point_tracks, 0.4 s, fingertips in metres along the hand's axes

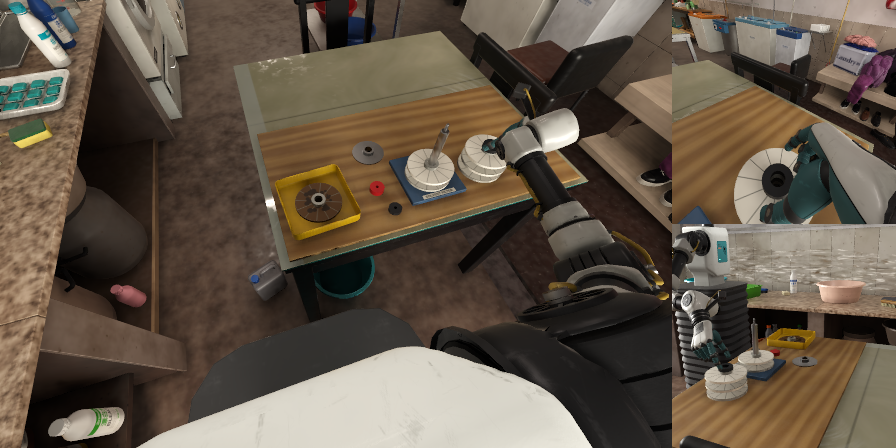R 446 -233 783, -31 10 95, 79 -52 31, 54, tips 15 0 124, 15 93 125, 6 43 74, -10 40 66, -21 39 60. Base. Camera 670, 0 -51 -86
0: (539.6, 119.3, 0.670)
1: (488.2, 144.6, 0.771)
2: (504.5, 133.1, 0.795)
3 thumb: (0.015, 0.000, 0.124)
4 index: (0.015, 0.093, 0.125)
5 middle: (0.006, 0.043, 0.074)
6 ring: (-0.010, 0.040, 0.066)
7 little: (-0.021, 0.039, 0.060)
base: (0.000, 0.000, 0.000)

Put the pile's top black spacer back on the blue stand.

0: (532.7, 127.4, 0.690)
1: (486.5, 148.9, 0.796)
2: (496.8, 141.5, 0.811)
3 thumb: (0.015, 0.018, 0.125)
4 index: (0.015, 0.073, 0.126)
5 middle: (0.006, 0.043, 0.073)
